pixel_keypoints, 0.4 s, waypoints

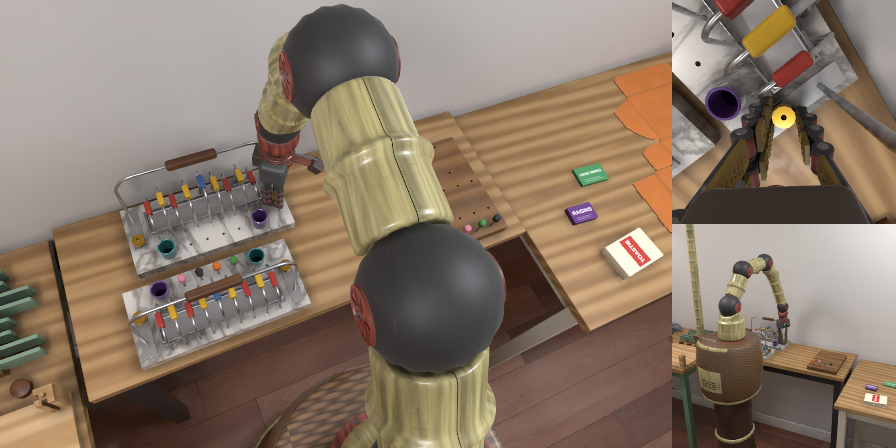R -136 -68 1116, -13 41 90, 20 -88 43, 24. Base. Camera 1005, 10 -45 -89

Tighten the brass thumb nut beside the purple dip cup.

R441414500443470500434438500 B500500500
